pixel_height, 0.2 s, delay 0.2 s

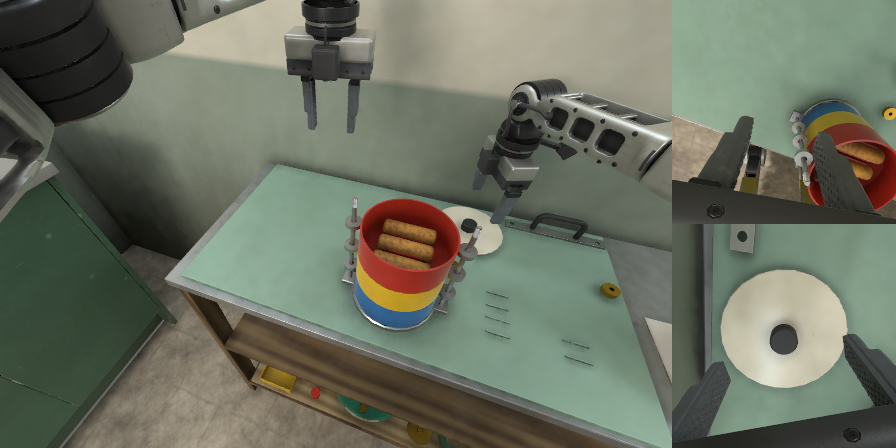R 316 408 462, 0 100 0, 3 0 -100, 94. L -7 219 433, 0 100 0, 98 0 -17, 50. Base. Head 0 46. Camera 518, 0 72 69, 100 0 0

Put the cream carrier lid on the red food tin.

R489200106500504500500 L331121299
